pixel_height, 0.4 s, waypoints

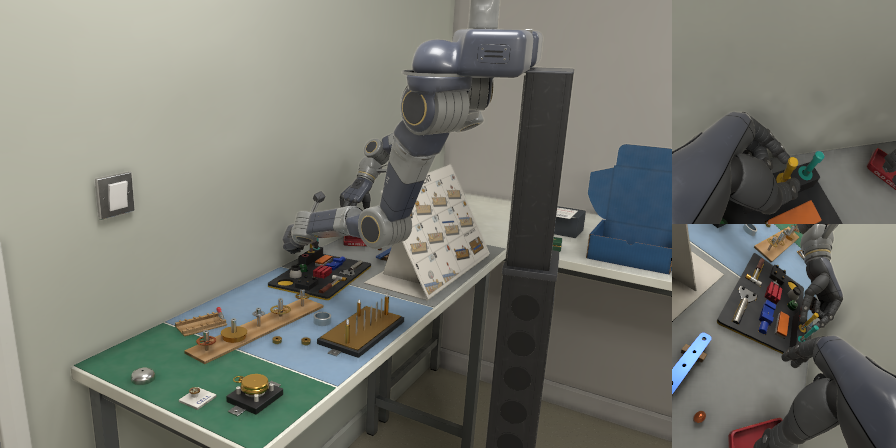R 75 578 1868, 0 100 0, -64 0 -77, 95, tips 15 -8 124, 24 102 125, 6 102 125, -10 40 66, -21 39 59. L -67 603 1734, 43 63 65, 83 1 -56, 9, tips 15 -30 124, 15 -64 125, 6 -43 73, -10 -40 65, -21 -40 59. Base. Camera 666, 0 30 95, 100 -2 0

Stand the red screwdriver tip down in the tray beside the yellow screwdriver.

R356222088t500500500i500500500m500499500r500500500l500500500 L298235105491489505500t500499500i500500500m500500500r500500500l500500501 B500500500
